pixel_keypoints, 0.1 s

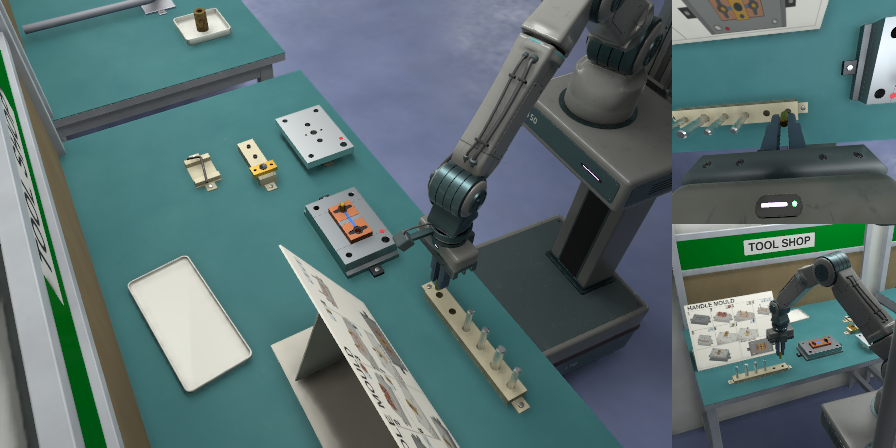R 187 97 1057, 1 67 74, -47 -65 60, 10. Base. Camera 943, -1 -66 -75

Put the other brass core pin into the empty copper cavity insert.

R586485523583557524576545518 B500500500
